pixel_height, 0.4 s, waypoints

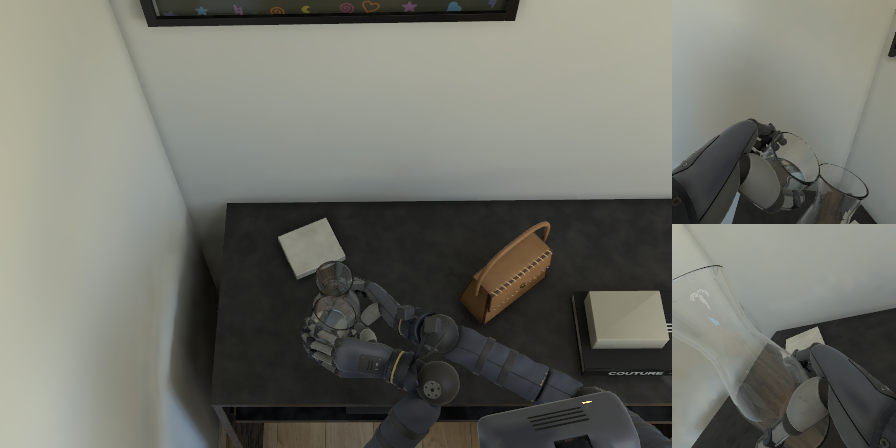R -44 1539 665, -90 42 -12, -13 0 99, 96, tips 15 -18 121, 21 104 125, 4 96 125, -12 94 121, -29 106 101. L -51 1371 569, -49 45 75, 85 44 29, 69, tips 15 -6 125, 21 -90 126, 4 -90 125, -13 -88 122, -28 -86 109. Camera 1625, -3 87 49, 100 3 0

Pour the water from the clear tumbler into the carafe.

R337310087500500500484t501547505i499479504m500489500r500495501l500498501 L327319261498499502485t502461493i500521499m500512499r500505500
